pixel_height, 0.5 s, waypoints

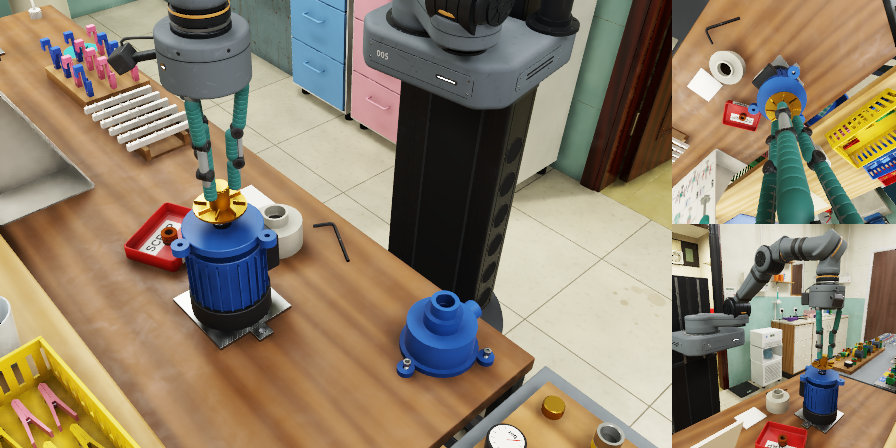R -139 513 696, -1 100 -1, 67 0 -75, 24. Base. Camera 732, 1 64 77, 100 -1 0

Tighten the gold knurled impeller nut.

R217180219499500499515 B500500500
